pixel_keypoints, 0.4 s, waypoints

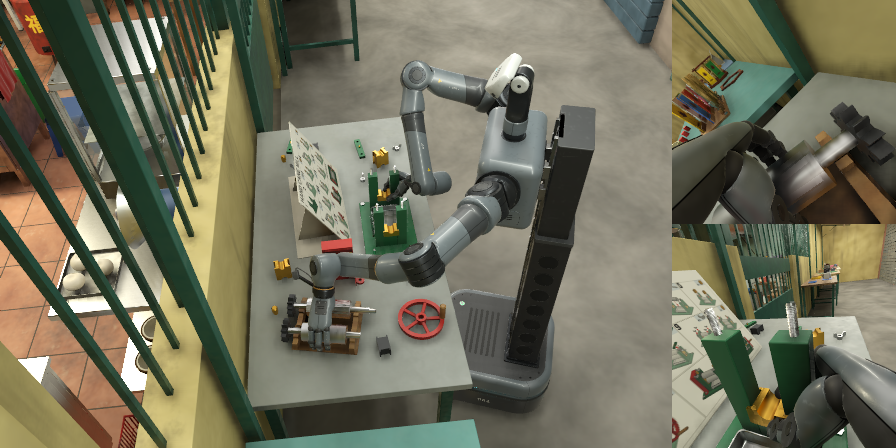R 186 -107 2086, -64 56 53, -8 -73 67, 25, tips 16 26 123, 25 66 124, 6 70 125, -14 43 56. L -49 328 1766, 8 67 73, 14 -74 66, 66, tips 17 -6 123, 27 -88 125, 6 -89 124, -16 -89 121. Base. Camera 1547, -9 -68 -73

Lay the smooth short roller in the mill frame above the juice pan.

R576424500553463499551447502t500497500i500503500m500503500r500499500 L478628500485647497480678503t500495500i500508500m500508500r500507500 B500500500
